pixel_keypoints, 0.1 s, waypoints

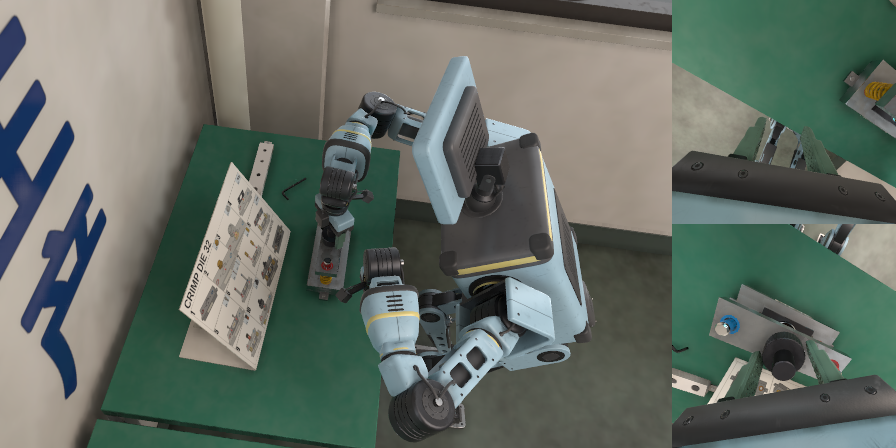R -11 28 1564, -6 59 81, 52 71 -47, 60. L 84 208 1440, -6 59 81, -20 -80 57, 49. Base. Camera 2260, 6 -58 -81

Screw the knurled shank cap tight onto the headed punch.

R498473500484500498505528502 L540589500531608500537646500 B500500500
